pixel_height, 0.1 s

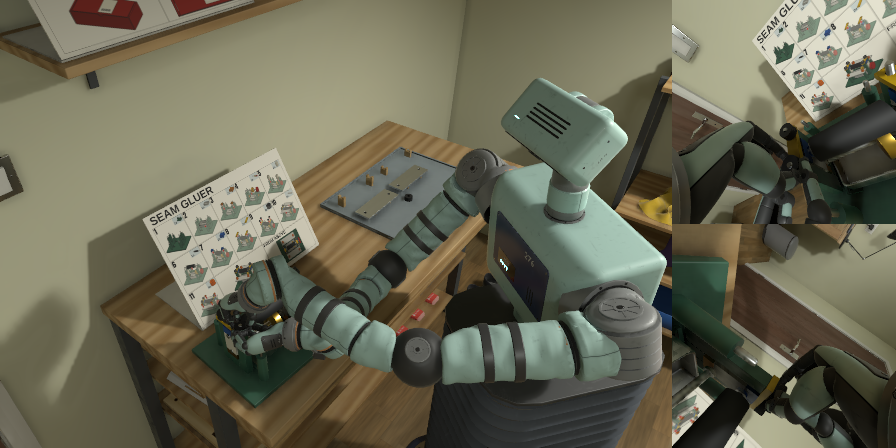R -196 843 743, -65 24 73, -75 -1 -66, 10, tips 12 22 104, 13 53 104, 5 37 53. L -199 837 745, 0 100 0, 93 0 -36, 9, tips 18 -24 104, 13 -55 105, 6 -38 52. Base. Camera 992, 0 61 79, 100 0 0

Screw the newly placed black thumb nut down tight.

R240328150500512500490t505537481i507466481m500500500 L239325156500511500491t498466483i507535480m500500500 B500500500
